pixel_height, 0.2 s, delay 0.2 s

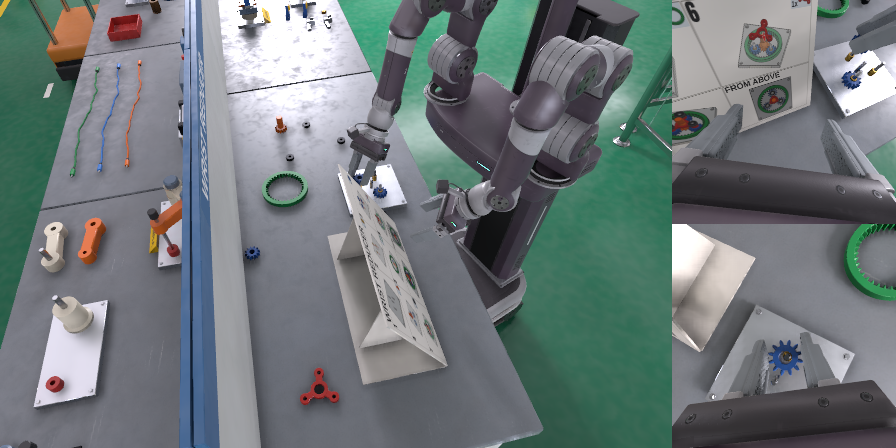R 24 899 902, -35 85 -40, -75 -1 66, 39. L 178 862 703, -66 71 25, 35 -1 94, 94. Base. Camera 974, -3 77 63, 100 4 0

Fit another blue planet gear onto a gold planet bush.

R357179065500500500461 L421220112500500500500 B500500500
